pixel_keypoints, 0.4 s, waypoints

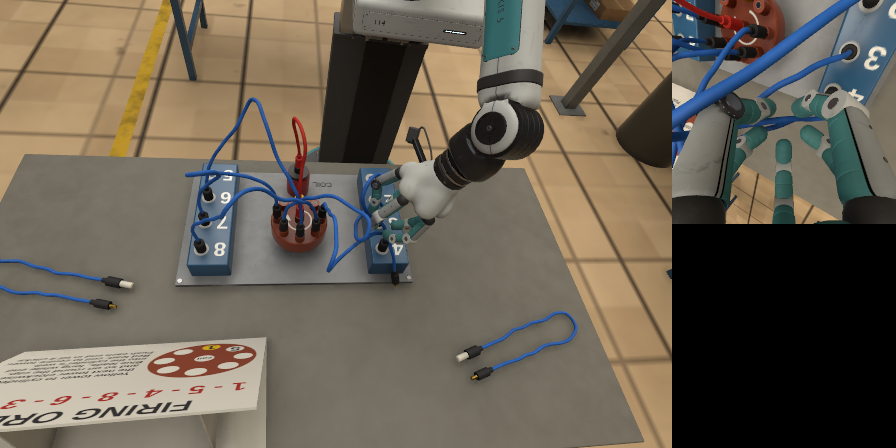R 88 -8 659, -52 44 73, 67 74 3, 36, tips 0 -26 147, 25 -8 146, 15 21 146, -15 21 146, -25 -8 147. Base. Camera 1537, 12 -53 -84

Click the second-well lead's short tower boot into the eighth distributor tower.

R596439500540476500557506500t500505500i496502500m497496500r503496500l505501500 B500500500
